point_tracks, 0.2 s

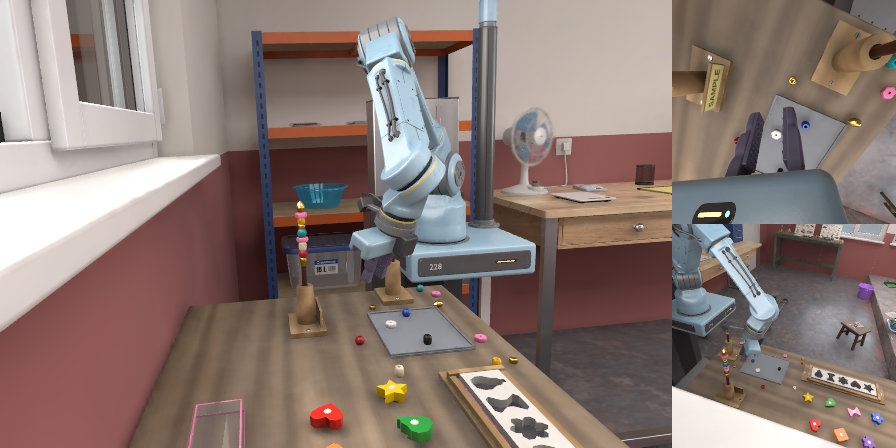R 76 83 855, -23 85 47, 74 -16 66, 24. Camera 330, -4 -98 -19
0: (398.2, 211.1, 0.799)
1: (369.7, 273.0, 0.841)
2: (386.7, 267.5, 0.869)

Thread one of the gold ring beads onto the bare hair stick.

0: (400.4, 222.6, 0.828)
1: (371.4, 281.2, 0.870)
2: (387.5, 275.6, 0.899)
